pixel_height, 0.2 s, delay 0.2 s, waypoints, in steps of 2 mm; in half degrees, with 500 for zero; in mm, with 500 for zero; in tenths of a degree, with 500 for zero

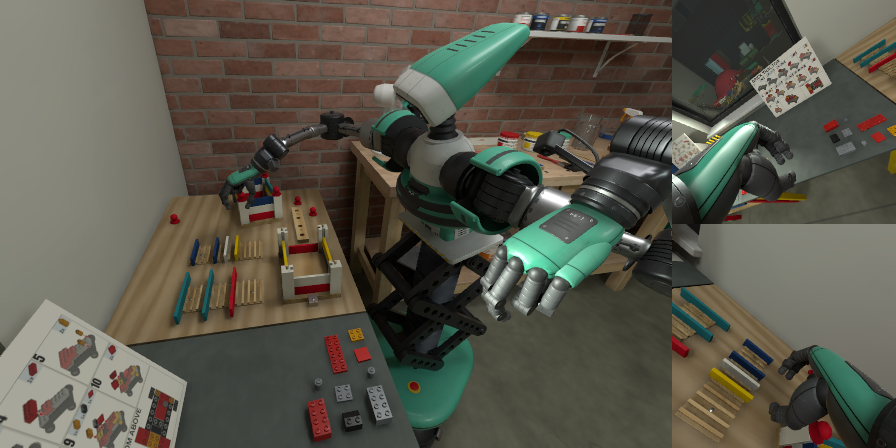R -297 481 897, -14 99 -5, -95 -15 -29, 43, tips 15 21 124, 24 79 126, 6 79 126, -10 40 66, -21 39 60. L 225 277 281, 0 100 0, 93 0 37, 16, tips 15 -31 124, 24 -62 125, 6 -62 125, -10 -40 66, -22 -39 60. Base. Camera 1385, 2 52 86, 100 -3 0

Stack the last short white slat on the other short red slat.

R227233417500502501482t500508500i500486500m500487500r500500500l500501499 L508302554500501500499t500500500i500501500m500500500r500500500l500500500 B500500501
